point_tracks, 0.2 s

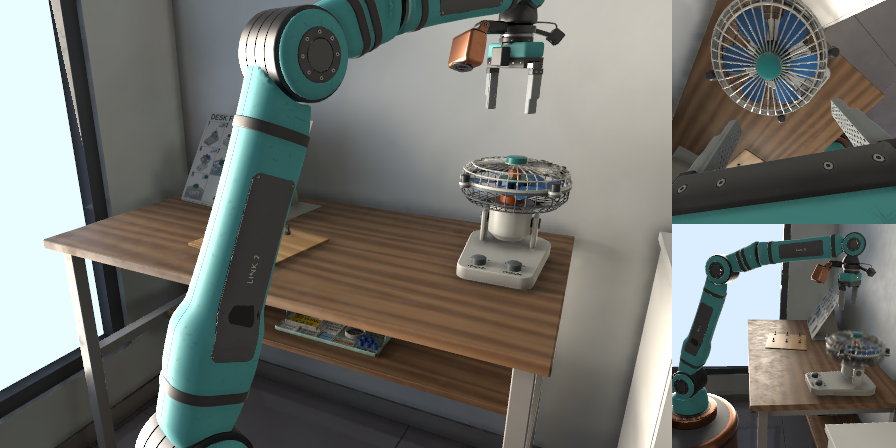R 357 -244 1033, 1 95 31, 37 28 -88, 110. Base. Camera 441, 0 -95 -32
0: (514.9, 42.1, 0.996)
1: (488.6, 102.0, 1.091)
2: (531.4, 106.8, 0.976)
base: (0.000, 0.000, 0.000)

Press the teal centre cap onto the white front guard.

done
